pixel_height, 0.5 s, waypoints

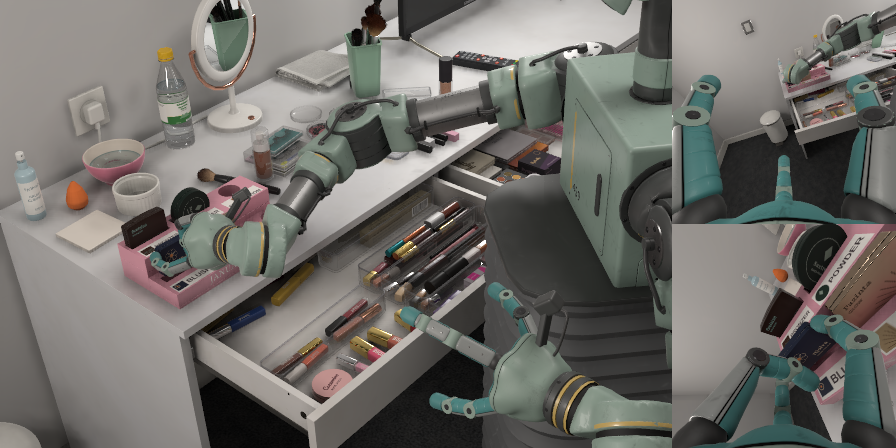R -323 851 1282, -70 29 65, 21 96 -20, 61, tips 0 28 103, 39 20 148, -40 19 148. L 85 695 811, -66 7 75, 72 -22 66, 142, tips 0 82 147, 71 -41 147, -71 -41 147. Base. Camera 953, -4 55 83, 100 6 0

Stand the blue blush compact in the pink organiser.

R175241088501499498485t500500500i489498499m510498499 L451336258500500500500 B500500500
